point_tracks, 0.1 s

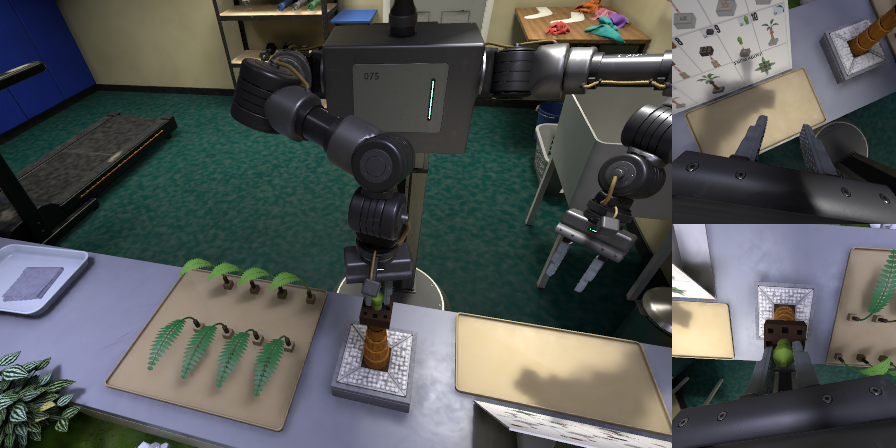R 78 138 690, 7 75 66, -100 8 2, 23. L 443 102 703, -27 87 41, -65 -48 59, 43. Base. Camera 845, -7 -74 -66
0: (376.4, 252.2, 0.611)
1: (387.6, 295.5, 0.690)
2: (364.7, 297.2, 0.691)
10: (600.6, 221.6, 0.654)
11: (549.0, 267.1, 0.722)
12: (582.7, 285.8, 0.684)
base: (0.000, 0.000, 0.000)

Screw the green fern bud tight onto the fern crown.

0: (375.4, 251.9, 0.612)
1: (390.7, 294.9, 0.691)
2: (359.9, 297.1, 0.692)
10: (600.1, 221.3, 0.654)
11: (548.6, 266.9, 0.722)
12: (582.3, 285.5, 0.684)
base: (0.000, 0.000, -0.001)
